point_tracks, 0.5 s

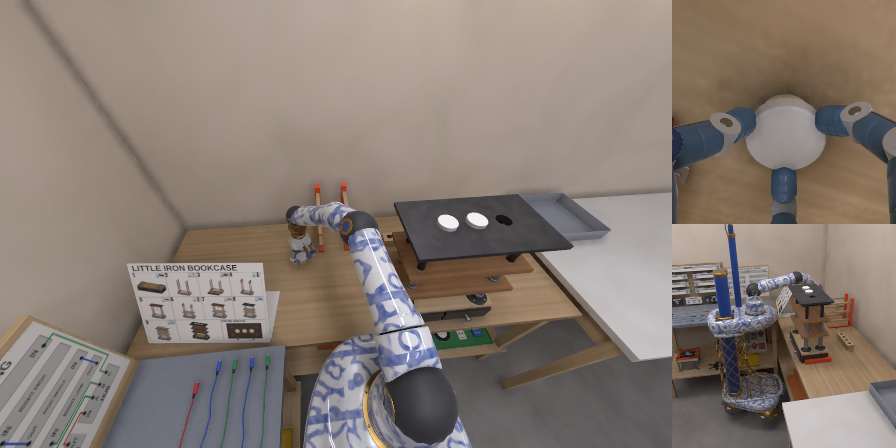R -151 140 993, -3 67 74, -100 -2 -2, 42, tips 0 -28 146, 26 15 146, -25 15 146. Base. Head -6 46. Camera 1607, 0 -70 -72
0: (298.5, 237.6, 0.905)
1: (308.0, 254.7, 0.994)
2: (293.9, 254.4, 0.993)
3: (0.000, -0.028, 0.146)
4: (0.026, 0.015, 0.146)
5: (-0.025, 0.015, 0.146)
base: (0.000, 0.000, 0.000)
head: (-0.100, 0.798)

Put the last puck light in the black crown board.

0: (297.7, 230.1, 0.877)
1: (306.3, 249.1, 0.963)
2: (295.4, 249.0, 0.963)
3: (0.000, 0.004, 0.128)
4: (-0.014, -0.008, 0.117)
5: (0.015, -0.009, 0.116)
